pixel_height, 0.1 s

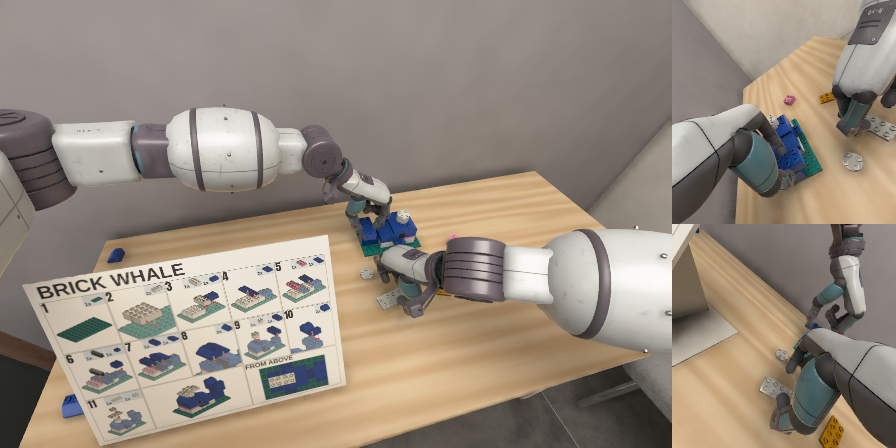R 131 560 326, 0 100 -1, -44 1 90, 22, tips 24 28 133, 25 88 135, 8 54 93. L 81 523 498, 0 100 1, -97 0 -24, 13, tips 21 -35 153, 23 -81 154, 9 -56 78. Base. Head 11 46. Camera 595, 0 72 69, 100 0 0

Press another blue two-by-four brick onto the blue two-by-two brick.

R393291035t500500500i500500501m499500500 L366224071500500500487t503479494i503520494m500500500 B500500500 E499500
